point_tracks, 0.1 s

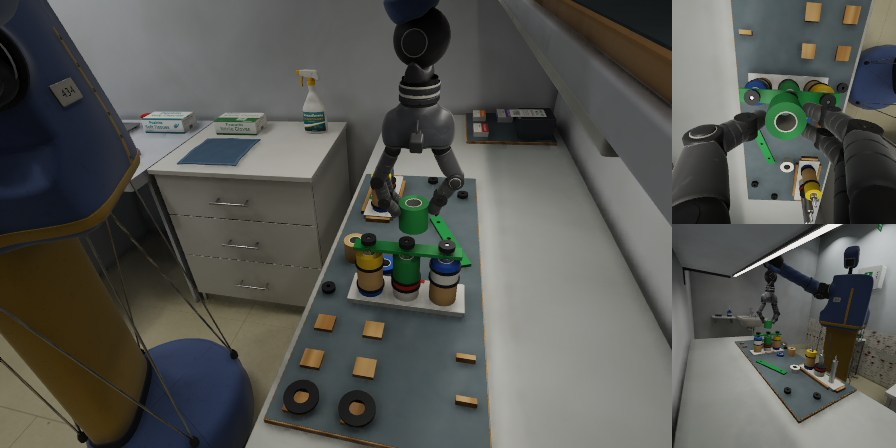R 138 -37 682, 8 83 55, -96 -8 26, 42, tips 0 -32 176, 15 32 178, -15 32 178. Camera 600, -8 -82 -56
0: (416.5, 136.5, 0.616)
1: (432.2, 203.1, 0.674)
2: (396.2, 200.7, 0.690)
3: (0.000, -0.032, 0.176)
4: (0.015, 0.032, 0.178)
5: (-0.015, 0.032, 0.178)

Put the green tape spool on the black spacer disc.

0: (410.8, 123.0, 0.662)
1: (421.6, 186.2, 0.723)
2: (396.0, 184.7, 0.735)
3: (0.000, -0.020, 0.173)
4: (0.015, 0.021, 0.175)
5: (-0.015, 0.022, 0.175)
